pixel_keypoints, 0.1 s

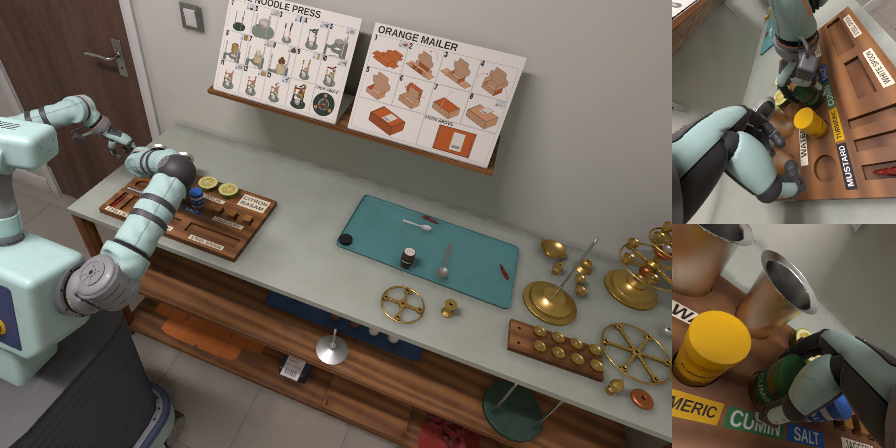R -536 -113 1475, -9 70 70, 65 -49 58, 56, tips 12 5 105, 18 74 106, 3 73 105. L -685 -215 1433, -8 71 70, -99 4 -16, 11, tips 15 -23 90, 15 -56 91, 5 -37 62. Base. Camera 1056, 9 -71 -70

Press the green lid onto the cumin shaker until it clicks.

R335403496330456494352439498t500500500i500500500m500500500 L282354500285401499299401501t500500500i500500500m500500500 B500500500
